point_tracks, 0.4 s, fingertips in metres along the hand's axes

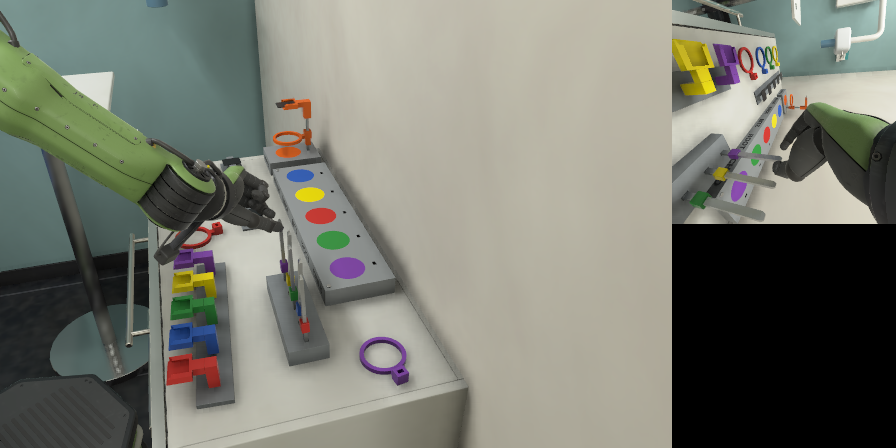R -99 -8 848, 69 37 62, -38 -55 75, 11, tips 15 28 124, 15 65 125, 6 44 74, -10 40 66. Base. Camera 602, 0 -84 -54
0: (204.4, 184.8, 0.773)
1: (273.0, 223.2, 0.837)
2: (267.1, 212.3, 0.860)
3 thumb: (0.015, 0.028, 0.124)
4 index: (0.015, 0.065, 0.125)
5 middle: (0.006, 0.044, 0.074)
6 ring: (-0.010, 0.040, 0.066)
base: (0.000, 0.000, 0.000)

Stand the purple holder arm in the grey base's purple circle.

0: (206.9, 206.4, 0.793)
1: (273.8, 242.4, 0.856)
2: (268.0, 231.2, 0.879)
4 index: (0.015, 0.065, 0.126)
5 middle: (0.006, 0.043, 0.074)
